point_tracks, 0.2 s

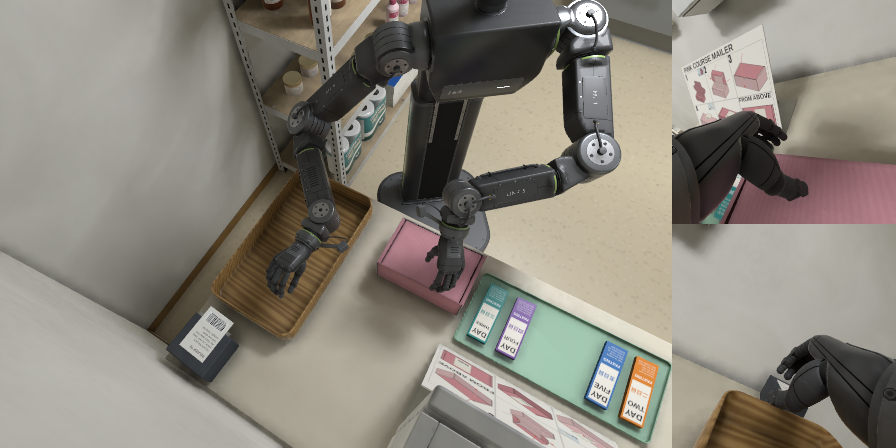R -119 158 1090, -27 92 30, -55 10 -83, 24, tips 13 21 105, 17 58 106, 3 58 105, -11 58 102, -23 59 91. L 225 115 1084, -23 49 84, -10 -87 48, 59, tips 13 -3 105, 17 -75 106, 3 -76 105, -10 -76 102, -23 -77 91. Base. Camera 1162, -7 -44 -89
0: (297.2, 244.1, 1.055)
1: (290.4, 287.8, 1.108)
2: (278.5, 292.0, 1.072)
3: (0.013, 0.021, 0.105)
4: (0.017, 0.058, 0.106)
5: (0.003, 0.058, 0.105)
6: (-0.011, 0.058, 0.102)
7: (-0.023, 0.059, 0.091)
10: (453.5, 249.1, 0.984)
11: (427.4, 256.6, 1.104)
12: (434.0, 287.7, 1.065)
13: (0.013, -0.003, 0.105)
14: (0.017, -0.075, 0.106)
15: (0.003, -0.076, 0.105)
16: (-0.010, -0.076, 0.102)
17: (-0.023, -0.077, 0.091)
base: (0.000, 0.000, 0.000)

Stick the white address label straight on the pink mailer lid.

0: (271.8, 250.2, 1.062)
1: (263.7, 291.6, 1.120)
2: (251.9, 296.5, 1.082)
5: (0.003, 0.057, 0.105)
7: (-0.022, 0.059, 0.091)
10: (453.7, 249.1, 0.984)
11: (427.5, 256.5, 1.104)
12: (434.1, 287.7, 1.065)
14: (0.018, -0.075, 0.106)
15: (0.004, -0.076, 0.105)
